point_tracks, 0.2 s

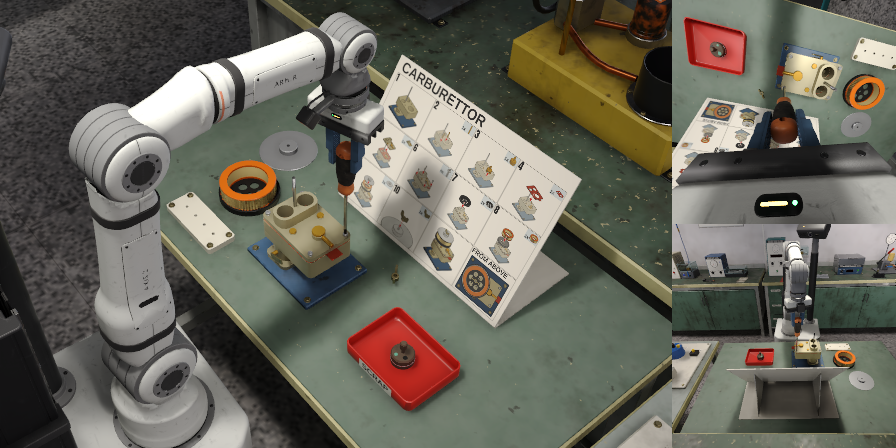R 15 -102 1478, 0 68 73, -83 -41 38, 31. Base. Camera 1292, 0 -68 -73
0: (344.6, 99.7, 1.391)
1: (357.7, 164.8, 1.468)
2: (331.0, 152.7, 1.488)
base: (0.000, 0.000, 0.000)

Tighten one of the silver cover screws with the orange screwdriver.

0: (344.6, 99.2, 1.390)
1: (349.5, 160.7, 1.474)
2: (339.1, 155.9, 1.481)
